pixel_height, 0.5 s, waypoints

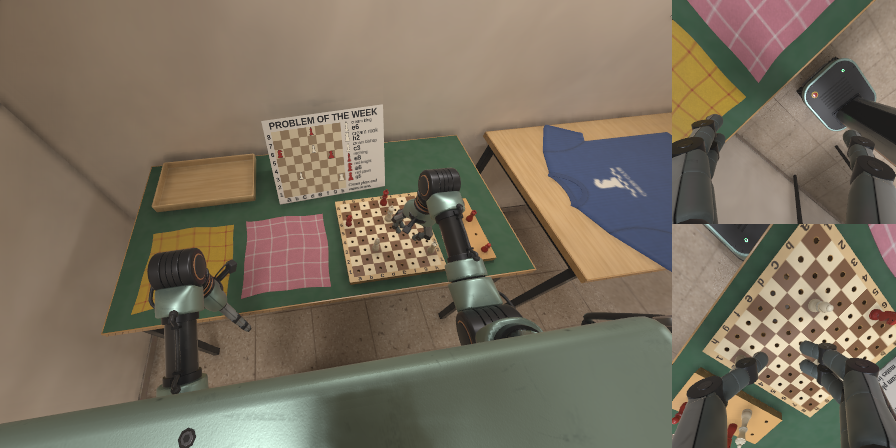R 216 693 416, -6 100 7, -80 -8 59, 34, tips 0 -26 145, 12 25 146, -12 25 146. L -273 671 185, 0 100 0, 80 0 -61, 126, tips 0 75 145, 12 -74 147, -12 -74 147. Base. Head -9 57. Camera 829, 0 84 54, 100 0 0

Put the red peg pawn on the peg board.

R475232135498500500501t500499500i500500500m500501500 L225307158500500500500 B500500500
